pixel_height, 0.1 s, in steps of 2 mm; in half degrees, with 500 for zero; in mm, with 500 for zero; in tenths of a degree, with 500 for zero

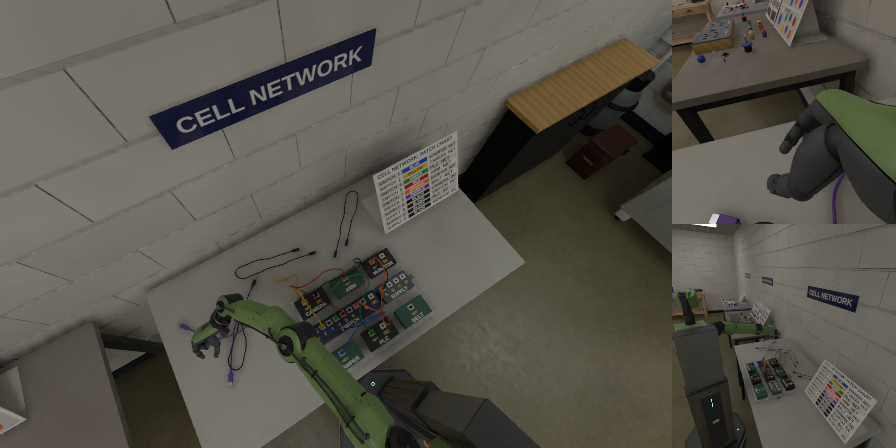R -405 1172 51, 6 77 -64, -100 2 -6, 16, tips 14 25 124, 15 68 126, 6 44 75, -10 41 66. Base. Camera 2116, 2 91 42, 100 -2 0

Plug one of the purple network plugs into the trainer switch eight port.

R218357462490495500501t500500500i500500500m500499500r500500500 B500500500
